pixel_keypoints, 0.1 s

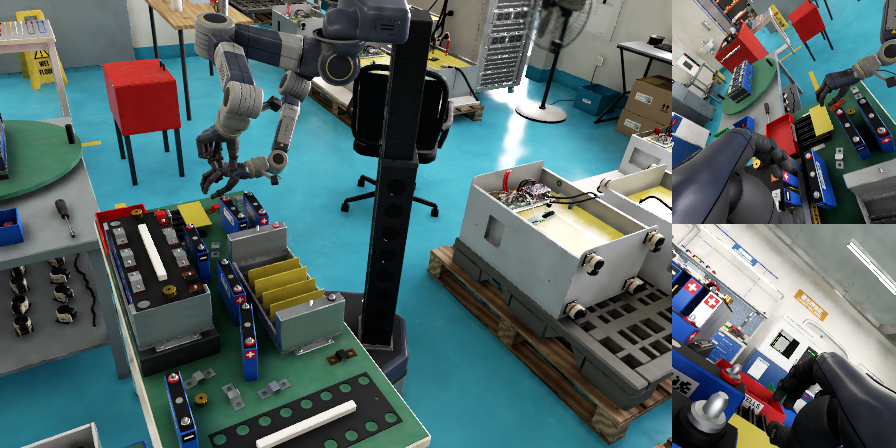R -393 -99 1682, -69 72 6, -55 -48 -69, 20, tips 15 30 124, 24 64 125, 6 64 125, -10 40 66, -22 39 60. L -265 -133 1276, -6 83 55, 68 44 -59, 40, tips 15 -19 124, 24 -74 126, 6 -74 125, -10 -40 66, -21 -39 59. Base. Camera 962, 6 -83 -55

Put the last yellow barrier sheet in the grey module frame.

R400417505378462504371454508t500500500i500500500m500500500r500500500l500500501 L385345500396424498380407502t500500500i500500499m500500501r500500500l500500500 B500500500
